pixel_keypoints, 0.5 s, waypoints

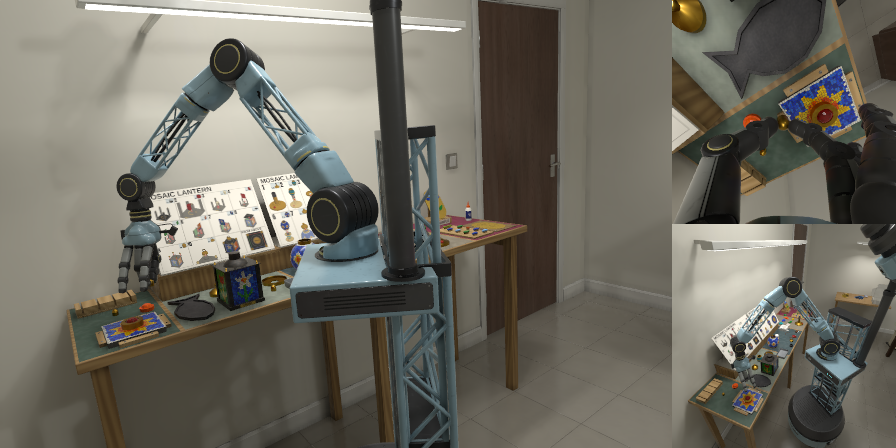R -566 163 1349, 8 99 14, -3 14 -99, 13, tips 0 -20 176, 30 104 172, 0 16 178, -30 104 172. Base. Camera 502, -9 -98 -20

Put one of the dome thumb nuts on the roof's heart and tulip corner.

R346488520352544514354545525t500505498i500500500m500492497r500500500
